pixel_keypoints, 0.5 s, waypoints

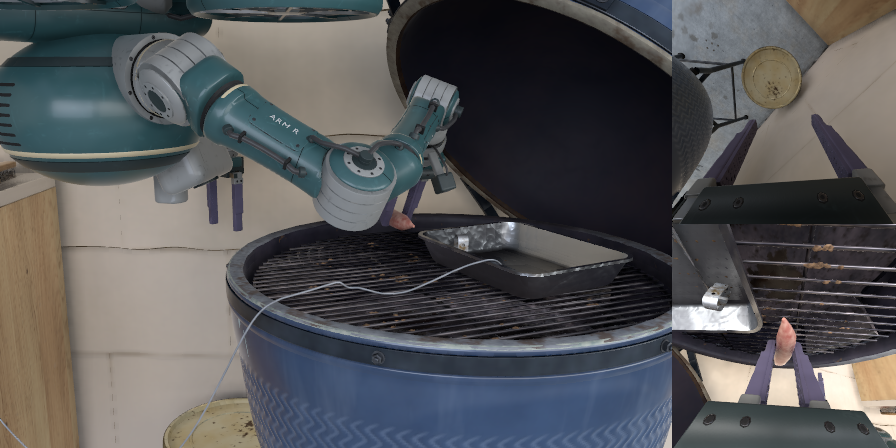R 95 -12 1098, -15 67 73, -95 9 -29, 24. L -231 -5 1448, 0 98 22, -67 -16 72, 80. Camera 1142, 0 -98 -22

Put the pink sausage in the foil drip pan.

R652412483662494477638496493 L387410500
